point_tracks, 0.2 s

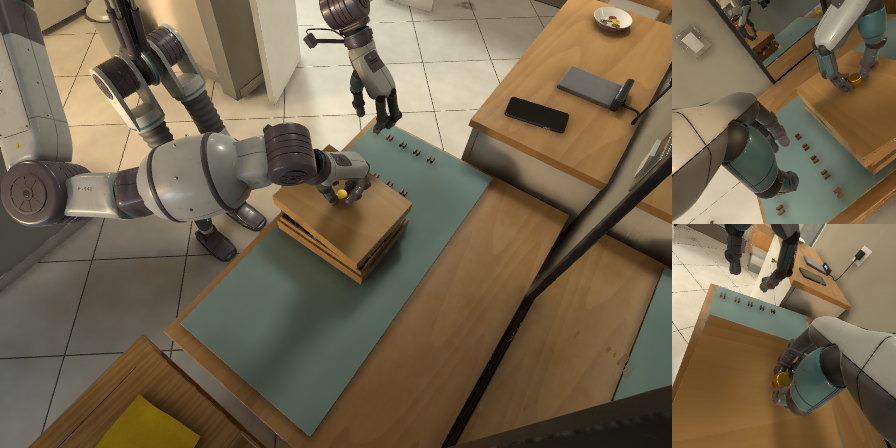R 15 -62 921, 0 52 86, 89 -39 23, 12, tips 22 39 153, 34 76 155, 9 68 153. L 83 -256 995, 1 52 85, -68 -63 39, 43, tips 22 -26 154, 30 -89 155, 6 -90 155. Camera 899, -1 -52 -85
0: (342.8, 160.0, 0.818)
1: (335.4, 197.6, 0.917)
2: (348.3, 192.2, 0.925)
3: (0.022, 0.039, 0.153)
4: (0.034, 0.076, 0.155)
5: (0.009, 0.068, 0.153)
10: (373.1, 75.2, 0.892)
11: (360.4, 109.7, 1.007)
12: (379.0, 123.4, 0.983)
13: (0.022, -0.026, 0.154)
14: (0.030, -0.089, 0.155)
15: (0.006, -0.090, 0.155)

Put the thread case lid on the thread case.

0: (342.4, 159.7, 0.818)
1: (337.5, 196.3, 0.919)
2: (345.5, 193.0, 0.923)
3: (0.025, 0.067, 0.142)
4: (0.030, 0.054, 0.147)
5: (0.009, 0.064, 0.152)
10: (373.0, 75.0, 0.892)
11: (360.4, 109.5, 1.007)
12: (378.9, 123.2, 0.983)
13: (0.021, -0.026, 0.154)
